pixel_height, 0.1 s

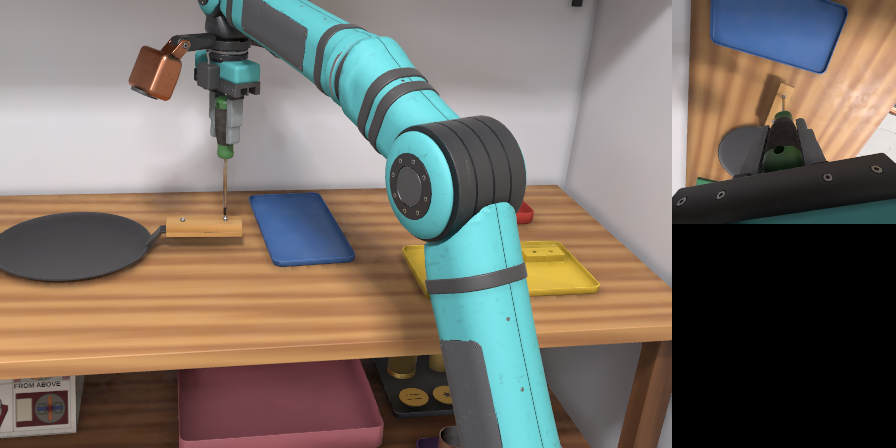R -153 431 1268, -3 100 -1, 68 1 -74, 32. Camera 636, 2 42 91, 100 -6 0

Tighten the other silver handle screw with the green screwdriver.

R224133203500466499490
